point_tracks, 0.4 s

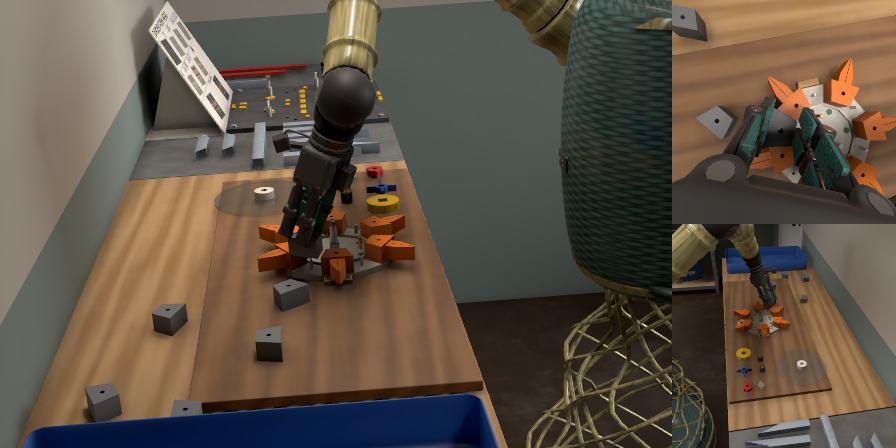R -52 2 1660, -29 82 50, 45 -34 82, 34. Camera 704, -6 -93 -36
0: (323.3, 159.9, 1.600)
1: (293.6, 230.5, 1.638)
2: (310.0, 218.7, 1.683)

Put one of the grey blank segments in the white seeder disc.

0: (324.8, 164.2, 1.607)
1: (300.3, 230.6, 1.658)
2: (306.4, 226.2, 1.675)
